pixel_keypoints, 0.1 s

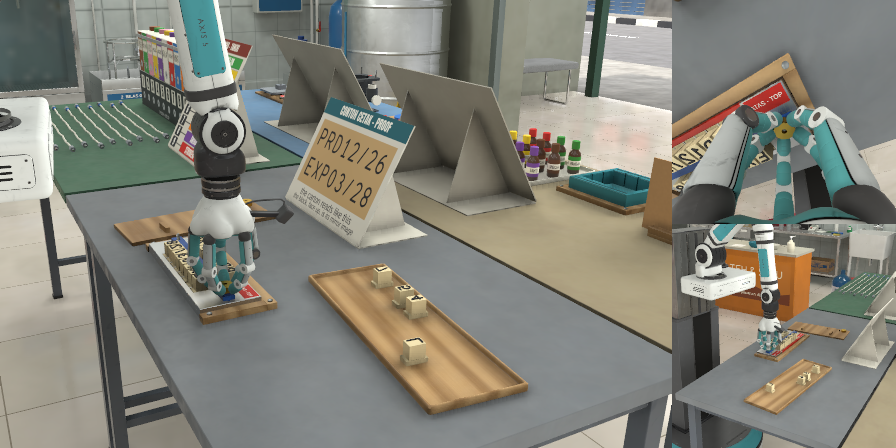R -178 94 1177, -1 94 34, -82 19 -54, 21, tips 0 -17 146, 17 -4 146, 11 15 146, -12 16 146, -17 -6 146. Base. Camera 530, 0 -94 -34

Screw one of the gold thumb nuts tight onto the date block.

R386480500398582497382588502t500500500i500501500m500500500r500500500l500500500
